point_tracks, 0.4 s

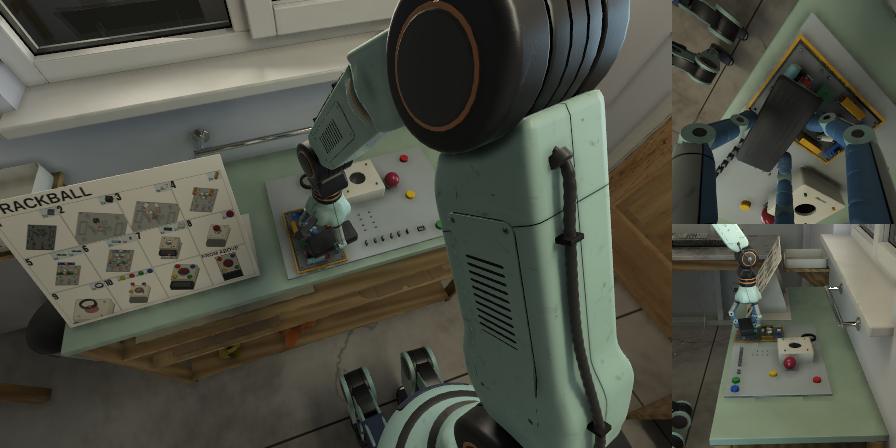R -16 20 731, 1 54 84, -45 -75 49, 59, tips 0 -43 147, 30 18 146, -29 18 146. Base. Head -17 57. Camera 698, 0 -54 -84
0: (326.6, 201.2, 0.630)
1: (335.9, 244.4, 0.712)
2: (321.5, 219.3, 0.750)
3: (0.000, -0.043, 0.147)
4: (0.030, 0.018, 0.146)
5: (-0.029, 0.018, 0.146)
base: (0.000, 0.000, 0.000)
head: (-0.301, 0.999)

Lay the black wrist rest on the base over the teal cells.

0: (313.8, 213.2, 0.631)
1: (320.6, 253.4, 0.714)
2: (313.7, 231.2, 0.748)
3: (0.000, -0.031, 0.145)
4: (0.031, 0.012, 0.145)
5: (-0.030, 0.012, 0.145)
